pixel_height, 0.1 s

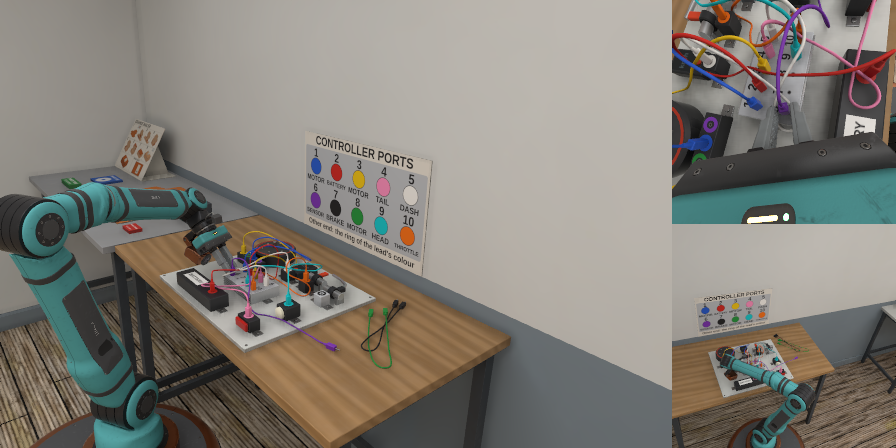R -304 652 1433, 57 76 -31, -47 0 -88, 19. Base. Camera 725, 1 33 94, 100 -3 0

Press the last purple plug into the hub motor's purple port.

R227258096500503501500 B500500500
